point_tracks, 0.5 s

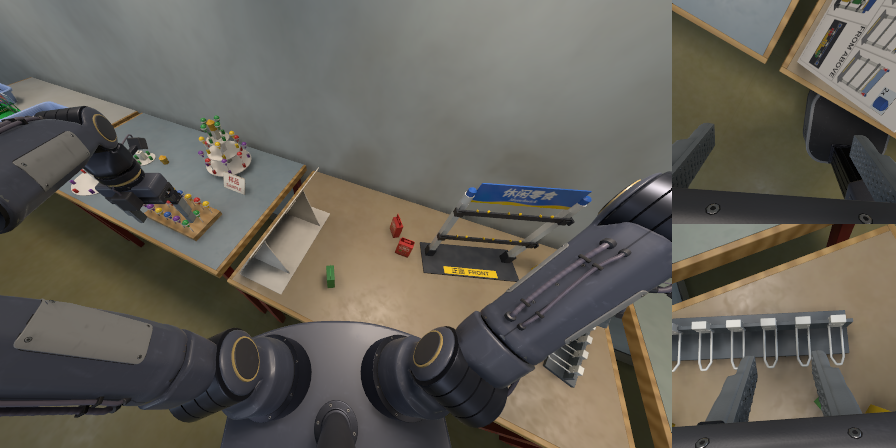R 701 238 587, 38 79 49, -67 60 -44, 44. L -410 -17 539, 0 58 81, 100 0 0, 110. Base. Head 0 54. Camera 831, 0 -58 -81
0: (612.3, 283.7, 0.529)
1: (604.0, 304.5, 0.601)
2: (600.5, 323.3, 0.573)
10: (126.8, 179.0, 0.442)
11: (191.5, 216.0, 0.539)
12: (137.6, 216.0, 0.539)
base: (0.000, 0.000, 0.000)
head: (0.002, 0.950)

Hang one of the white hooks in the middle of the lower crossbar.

0: (581.9, 296.0, 0.623)
1: (579.0, 313.5, 0.693)
2: (573.9, 329.6, 0.666)
10: (126.9, 179.0, 0.442)
11: (191.6, 216.0, 0.539)
12: (137.7, 216.0, 0.539)
head: (0.003, 0.950)
